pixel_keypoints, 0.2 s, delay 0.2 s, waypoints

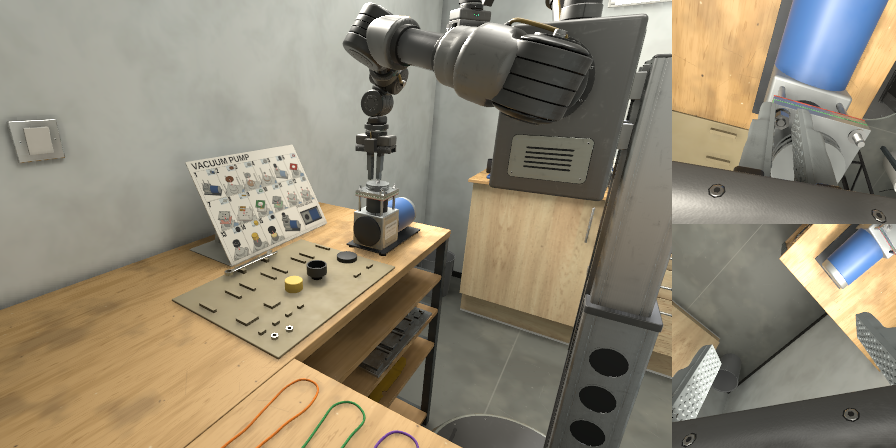R 376 -482 1080, -1 94 34, -91 13 -39, 110. L 116 -144 1118, 0 94 34, 85 18 -49, 15. Base. Camera 444, 0 -94 -34

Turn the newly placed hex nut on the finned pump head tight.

R633181500 L536366501540426515530428486 B500500501
